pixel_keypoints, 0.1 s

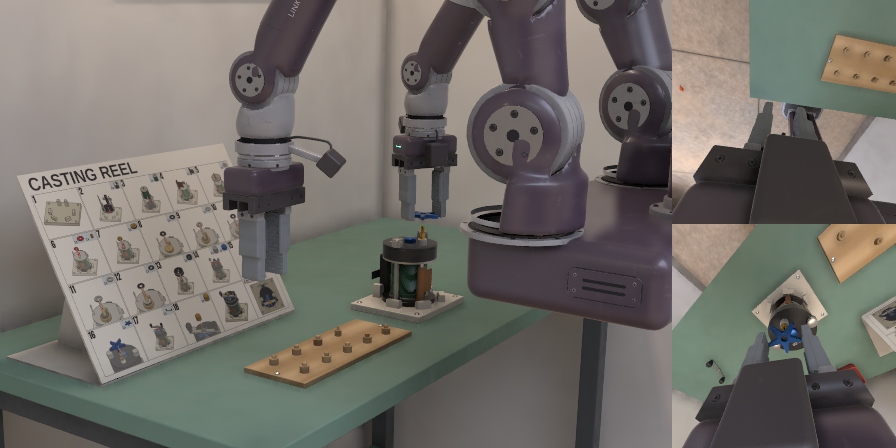R 142 -22 1689, 0 98 21, -89 9 -44, 48. L -85 51 1239, -1 98 21, 59 -16 79, 32. Base. Camera 1348, 1 -98 -21

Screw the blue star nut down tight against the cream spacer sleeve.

R586374500601481499568486501 L428414500 B500500500
